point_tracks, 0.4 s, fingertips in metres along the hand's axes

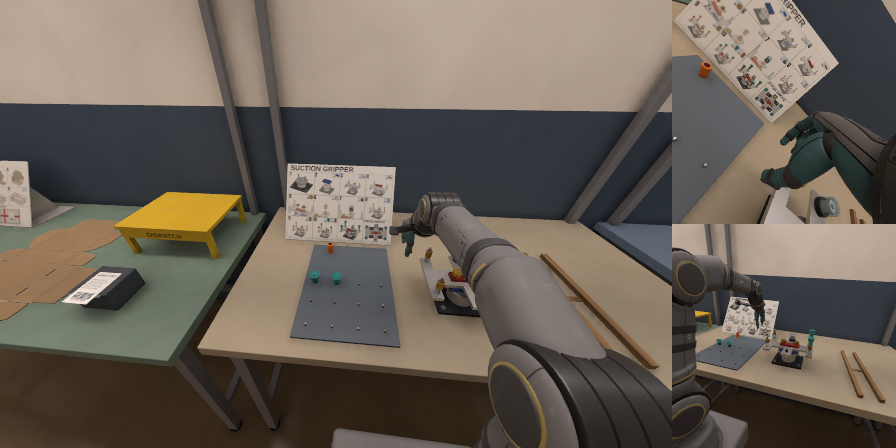R 195 62 628, 0 81 58, 8 -58 81, 26, tips 13 12 105, 13 66 105, 5 36 63. Base. Camera 563, 0 -82 -57
0: (413.5, 208.9, 0.557)
1: (406.2, 250.8, 0.609)
2: (403.4, 239.9, 0.646)
3 thumb: (0.013, 0.012, 0.105)
4 index: (0.013, 0.066, 0.105)
5 middle: (0.005, 0.036, 0.063)
base: (0.000, 0.000, 0.000)

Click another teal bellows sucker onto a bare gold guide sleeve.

0: (365.4, 219.7, 0.579)
1: (362.3, 259.9, 0.628)
2: (361.9, 249.0, 0.666)
3 thumb: (0.013, 0.012, 0.104)
